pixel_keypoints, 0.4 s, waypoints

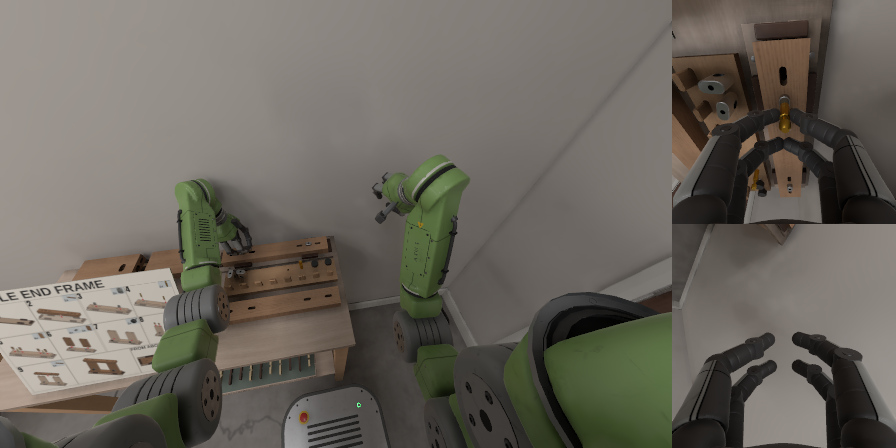R 145 -77 611, -6 -6 100, -72 -69 -9, 18, tips 18 -17 146, 18 17 146, -18 17 147, -18 -17 147. L -322 80 785, 20 63 75, -9 -76 65, 7, tips 19 12 146, 18 -11 146, -18 -6 144, -18 6 144. Base. Camera 1585, 0 -66 -75

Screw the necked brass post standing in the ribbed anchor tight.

R568451499558466500546447499t500501501i500500501m500500500r500500500 L388503495405525507410535507t500505499i500494499m500493500r500507500 B500500500
